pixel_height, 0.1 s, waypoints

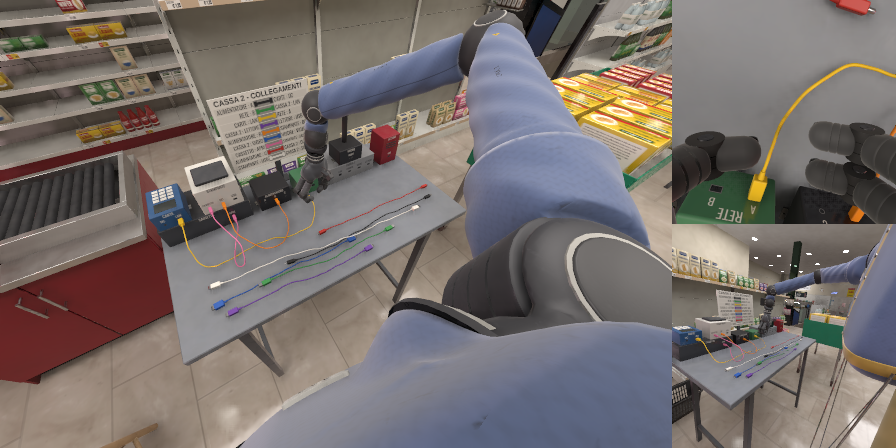R -89 689 732, -9 99 3, -71 -4 -71, 32, tips 0 -28 158, 15 27 160, -15 27 160. Base. Head -36 50. Camera 779, 0 77 64, 100 0 0

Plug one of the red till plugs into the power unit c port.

R318202090500441498501t500500500i500500500m500500500 B500501500 E503500
